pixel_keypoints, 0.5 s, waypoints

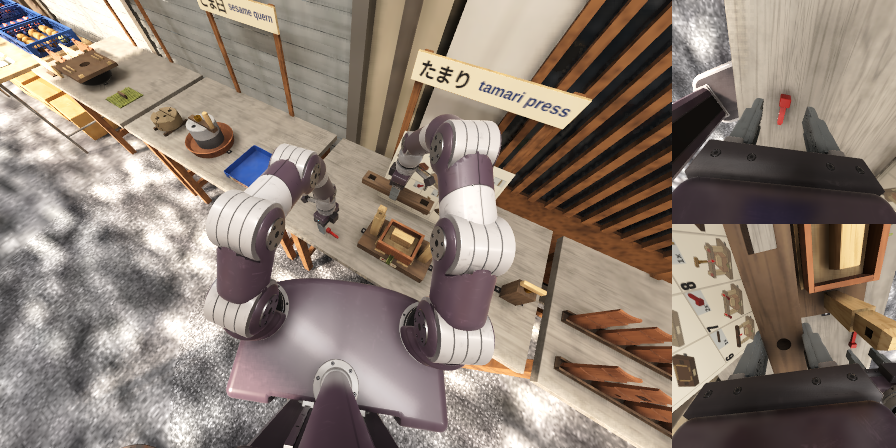R 226 -122 832, 0 47 88, -55 74 -39, 48. L -35 4 922, 1 49 87, 61 -69 38, 56. Base. Camera 870, 0 -48 -88

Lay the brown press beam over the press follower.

R586436335577463356570481357 L489476500496491500485510500 B500500500
